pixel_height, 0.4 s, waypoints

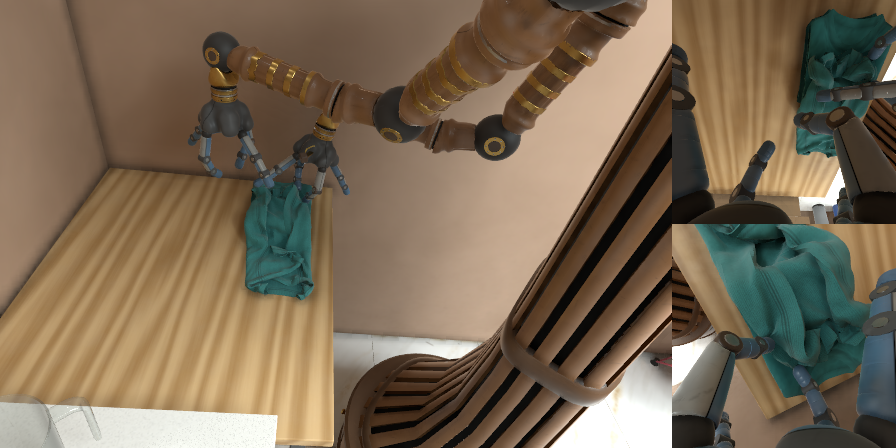R -11 744 1040, -23 96 -16, -40 5 91, 45, tips 0 -31 179, 144 0 160, 0 33 178, -146 0 157. L -202 619 944, 2 100 -6, 63 3 78, 45, tips 0 33 179, 145 0 158, 0 -32 178, -146 0 157. Camera 827, 7 63 77, 99 -12 0

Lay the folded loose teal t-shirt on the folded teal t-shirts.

R302190087500500500476t500513494i495500504m500484493r507500506 L228166208500500500501t500500500i500500500m500500500r500500500
